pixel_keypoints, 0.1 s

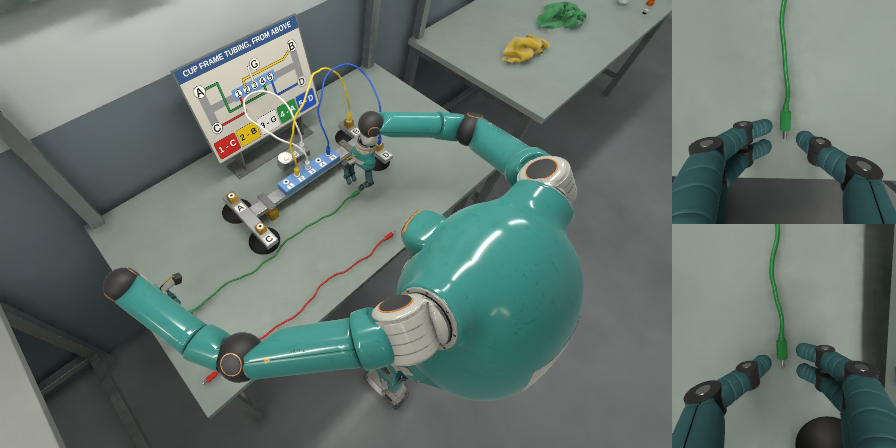R 67 -134 1240, -13 61 78, -67 -64 39, 25, tips 0 -21 145, 12 20 147, -12 20 146. L -424 230 1007, 11 43 89, 65 65 -39, 24, tips 0 21 145, 12 -20 147, -12 -20 146. Base. Camera 1040, 1 -53 -85

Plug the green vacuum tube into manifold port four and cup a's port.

R521407503523452507512437509t500500500i500500500m500501500 L330605521352635517344617516t500500500i500500500m500500500 B500500500
